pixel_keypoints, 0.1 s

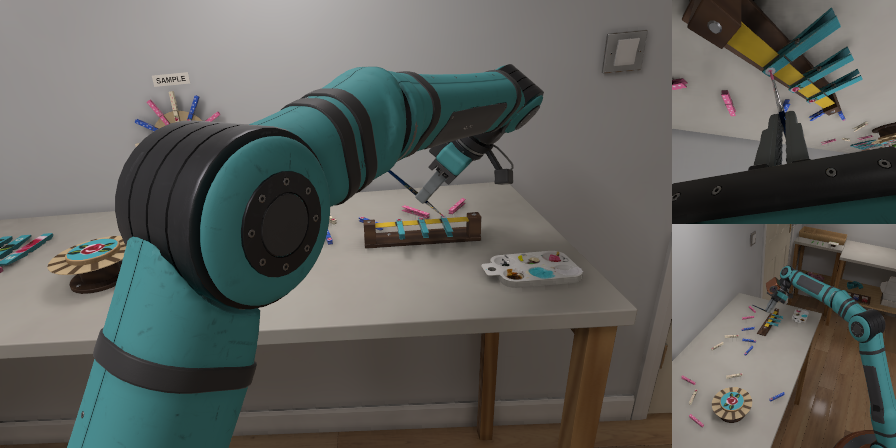R 169 -56 837, -46 63 63, -52 38 -76, 6. Camera 386, -9 -91 -40

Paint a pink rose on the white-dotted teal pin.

R625386501588453498584458504
